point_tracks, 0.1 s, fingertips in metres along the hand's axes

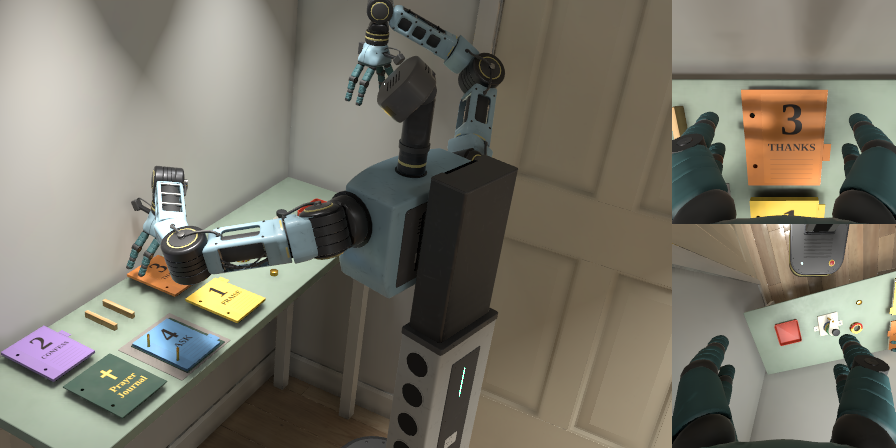R 91 -338 2073, -8 87 48, -69 30 -66, 112, tips 19 -66 131, 19 66 131, -19 66 131, -19 -66 131. L -437 79 1956, -23 81 54, 50 -38 78, 112, tips 19 74 126, 19 -74 126, -19 -74 126, -19 74 126. Base. Camera 1104, 8 -87 -48
0: (374.9, 47.1, 2.016)
1: (386.5, 87.7, 2.117)
2: (352.9, 97.4, 2.030)
3 thumb: (0.019, -0.066, 0.131)
4 index: (0.019, 0.066, 0.131)
5 middle: (-0.019, 0.066, 0.131)
6 ring: (-0.019, -0.066, 0.131)
10: (161.8, 215.6, 1.891)
11: (173.7, 244.6, 2.008)
12: (137.4, 266.8, 1.905)
13 thumb: (0.019, 0.074, 0.126)
14 index: (0.019, -0.074, 0.126)
15 middle: (-0.019, -0.074, 0.126)
16 ring: (-0.019, 0.074, 0.126)
base: (0.000, 0.000, 0.000)

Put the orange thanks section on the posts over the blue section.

0: (374.8, 47.1, 2.016)
1: (386.5, 87.7, 2.117)
2: (352.9, 97.4, 2.030)
10: (161.6, 226.0, 1.904)
11: (173.4, 254.3, 2.020)
12: (137.4, 276.8, 1.918)
16 ring: (-0.019, 0.075, 0.126)
